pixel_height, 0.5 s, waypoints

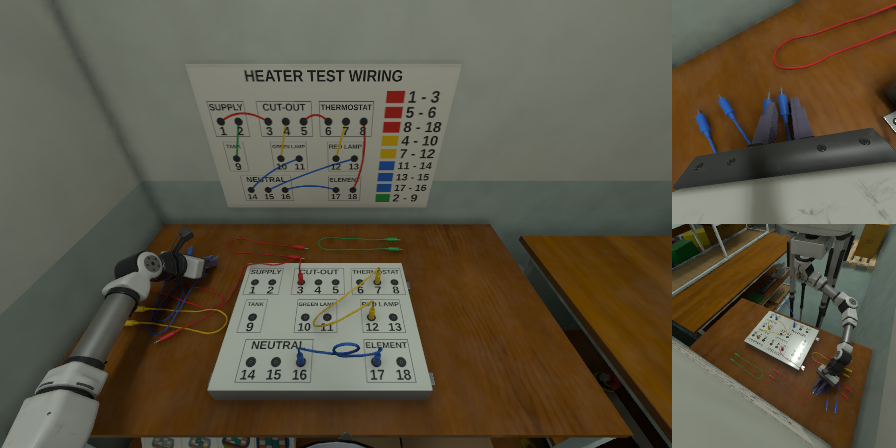R -368 592 553, 20 66 72, 96 0 -27, 20. Base. Head 0 39. Camera 614, 0 63 77, 100 0 0

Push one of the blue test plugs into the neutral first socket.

R209262015500501500500 B500500500
